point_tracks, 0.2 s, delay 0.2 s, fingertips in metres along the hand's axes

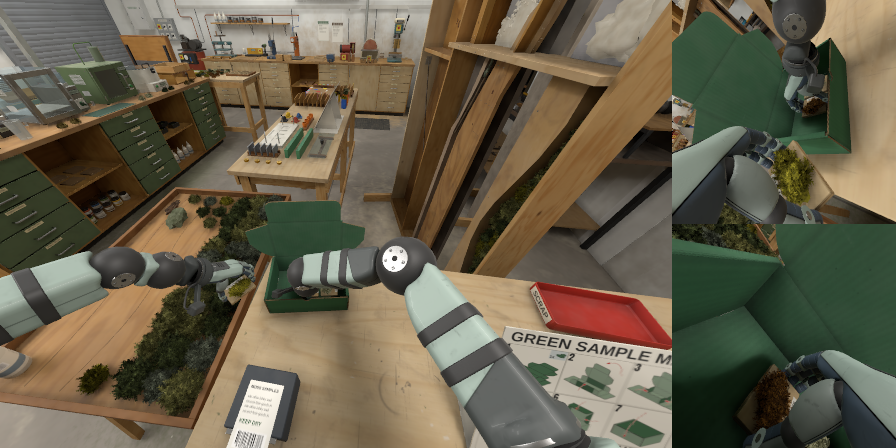R -85 202 734, 1 73 69, -4 -69 73, 68, tips 13 -2 105, 18 78 105, 3 78 105, -10 78 102. L -261 172 603, -1 72 69, -66 52 -55, 67, tips 12 1 104, 17 -79 105, 3 -79 105, -10 -79 102. Base. Head 0 43. Camera 664, 0 -73 -68
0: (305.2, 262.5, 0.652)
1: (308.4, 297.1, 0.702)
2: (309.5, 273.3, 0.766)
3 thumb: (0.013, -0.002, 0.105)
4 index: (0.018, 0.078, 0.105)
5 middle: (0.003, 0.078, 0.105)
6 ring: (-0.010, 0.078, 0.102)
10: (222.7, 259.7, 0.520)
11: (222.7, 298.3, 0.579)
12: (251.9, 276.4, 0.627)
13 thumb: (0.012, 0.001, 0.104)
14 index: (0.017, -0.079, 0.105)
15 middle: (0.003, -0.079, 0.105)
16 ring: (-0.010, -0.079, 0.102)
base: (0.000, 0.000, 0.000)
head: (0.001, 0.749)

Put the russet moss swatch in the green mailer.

0: (305.1, 262.4, 0.652)
1: (308.3, 297.2, 0.702)
2: (309.5, 273.1, 0.767)
3 thumb: (0.013, -0.003, 0.105)
4 index: (0.018, 0.079, 0.105)
5 middle: (0.003, 0.079, 0.105)
6 ring: (-0.010, 0.079, 0.102)
10: (222.6, 259.7, 0.520)
11: (225.3, 296.3, 0.583)
12: (249.5, 278.2, 0.622)
13 thumb: (0.013, -0.013, 0.105)
14 index: (0.018, -0.071, 0.106)
15 middle: (0.003, -0.075, 0.105)
16 ring: (-0.010, -0.076, 0.102)
